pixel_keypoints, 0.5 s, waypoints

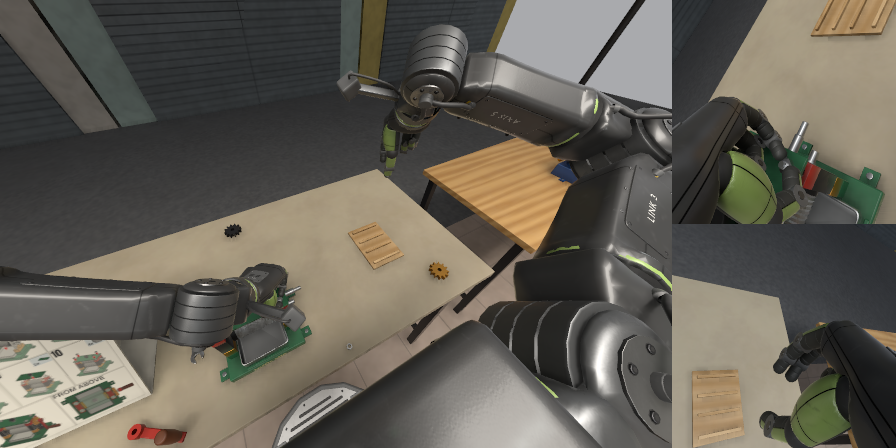R 111 -129 483, -1 68 74, 12 -73 67, 38, tips 15 21 124, 23 74 125, 6 73 125, -10 40 66, -21 39 59. L -123 166 483, 1 69 73, -17 72 -68, 3, tips 23 -34 107, 19 -59 107, 7 -45 63, -10 -43 56, -22 -41 51. Base. Head -28 47. Camera 1421, 0 -68 -73

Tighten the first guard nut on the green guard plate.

R562321501551420505550400496t500500500i500500500m500501500r500500500l500500500 L430570505439625495446602512t494509500i498492500m500501507r500502506l500502504 B500500500
